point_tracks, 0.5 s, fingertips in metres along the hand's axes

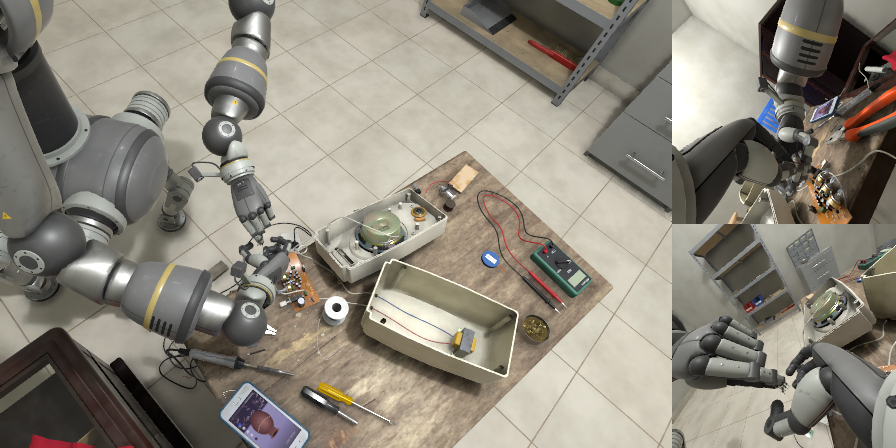R -150 32 849, -49 -56 67, 86 -21 46, 22, tips 13 15 91, 14 63 91, 6 37 62, -9 33 55, -18 34 49. L -147 25 826, 28 76 58, -29 -51 81, 0, tips 14 -35 104, 14 -47 105, 5 -38 52, -9 -36 47, -18 -35 43. Camera 853, 12 -52 -85
0: (284.5, 278.1, 0.769)
1: (249.2, 241.7, 0.840)
2: (269.2, 236.8, 0.859)
3 thumb: (0.013, 0.015, 0.091)
4 index: (0.014, 0.063, 0.091)
5 middle: (0.006, 0.037, 0.062)
6 ring: (-0.009, 0.033, 0.055)
7 little: (-0.018, 0.034, 0.049)
10: (232.4, 184.9, 0.757)
11: (257.9, 233.0, 0.834)
12: (259.4, 238.5, 0.818)
13 thumb: (0.014, -0.035, 0.104)
14 index: (0.014, -0.047, 0.105)
15 middle: (0.005, -0.038, 0.052)
16 ring: (-0.009, -0.036, 0.047)
17 little: (-0.018, -0.035, 0.043)

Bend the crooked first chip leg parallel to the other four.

0: (285.7, 277.6, 0.774)
1: (249.0, 241.5, 0.842)
2: (268.7, 236.3, 0.862)
3 thumb: (0.013, 0.014, 0.091)
7 little: (-0.018, 0.034, 0.048)
10: (236.4, 181.5, 0.765)
11: (258.9, 232.8, 0.836)
12: (258.0, 238.6, 0.819)
13 thumb: (0.015, -0.043, 0.101)
14 index: (0.015, -0.039, 0.102)
